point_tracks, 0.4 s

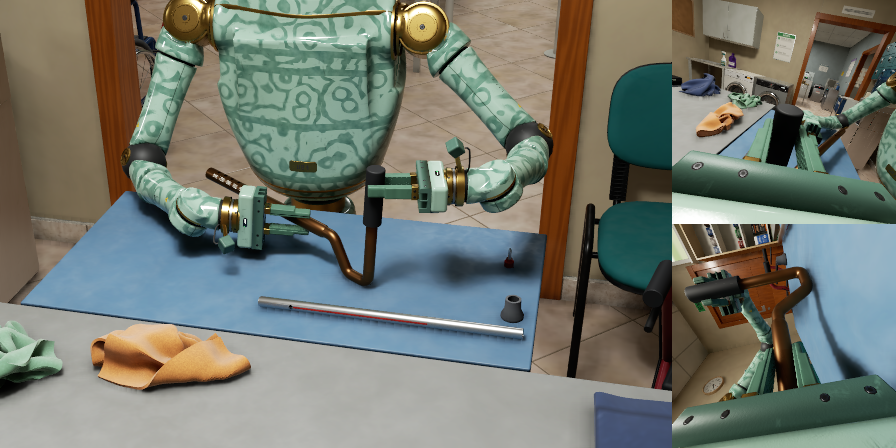R -61 -4 1916, 100 9 -2, -7 89 45, 24. L 66 -65 1752, -100 0 1, 1 -48 88, 30. Base. Camera 1780, -1 -88 -47
0: (238.8, 215.2, 1.918)
1: (303.1, 210.4, 1.905)
2: (301.8, 231.3, 1.926)
10: (443.7, 185.2, 1.751)
11: (373.3, 178.7, 1.774)
12: (374.0, 191.7, 1.730)
base: (0.000, 0.000, 0.000)

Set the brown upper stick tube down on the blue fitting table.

0: (239.0, 215.3, 1.918)
1: (303.0, 217.1, 1.911)
2: (302.2, 226.6, 1.921)
10: (441.2, 210.8, 1.774)
11: (371.8, 205.3, 1.793)
12: (372.4, 216.2, 1.758)
